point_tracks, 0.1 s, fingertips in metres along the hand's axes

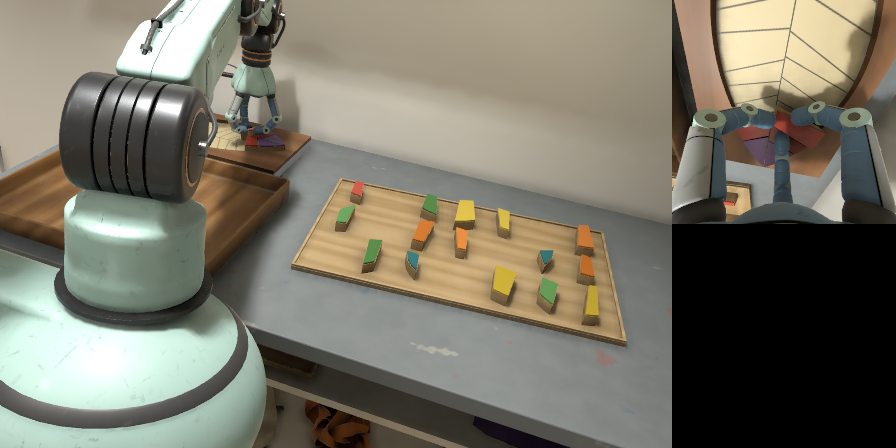R -187 -198 1377, -16 88 45, 61 -28 74, 21, tips 0 -19 131, 17 7 134, -17 6 132. Base. Camera 600, 10 -85 -51
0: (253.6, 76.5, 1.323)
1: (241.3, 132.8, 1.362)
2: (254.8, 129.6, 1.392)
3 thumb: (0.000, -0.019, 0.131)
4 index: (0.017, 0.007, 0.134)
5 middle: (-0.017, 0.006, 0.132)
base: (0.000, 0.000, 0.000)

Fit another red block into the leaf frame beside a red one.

0: (252.9, 76.4, 1.323)
1: (243.2, 132.1, 1.368)
2: (251.8, 130.0, 1.387)
3 thumb: (0.000, -0.018, 0.131)
4 index: (0.010, 0.006, 0.131)
5 middle: (-0.012, 0.007, 0.130)
